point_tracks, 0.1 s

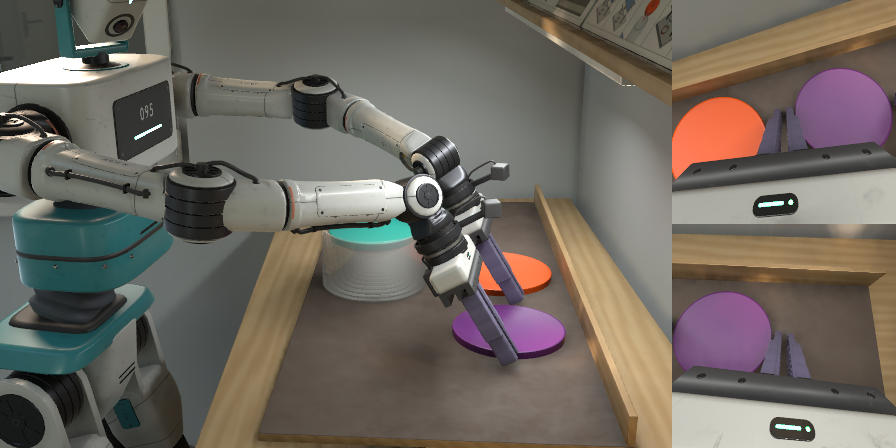R 243 182 1228, 52 84 15, -24 32 -92, 10. L 294 114 1425, 52 84 14, -25 30 -92, 10. Base. Camera 603, -2 -95 -32
0: (463.7, 281.0, 1.209)
1: (506.1, 346.2, 1.242)
2: (504.9, 355.9, 1.214)
10: (477.2, 230.9, 1.408)
11: (512.7, 295.7, 1.411)
12: (513.7, 288.7, 1.439)
base: (0.000, 0.000, 0.000)

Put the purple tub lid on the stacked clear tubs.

0: (464.1, 279.1, 1.216)
1: (506.3, 344.1, 1.248)
2: (505.2, 353.6, 1.220)
10: (476.8, 232.2, 1.403)
11: (512.5, 297.1, 1.406)
12: (513.5, 290.1, 1.434)
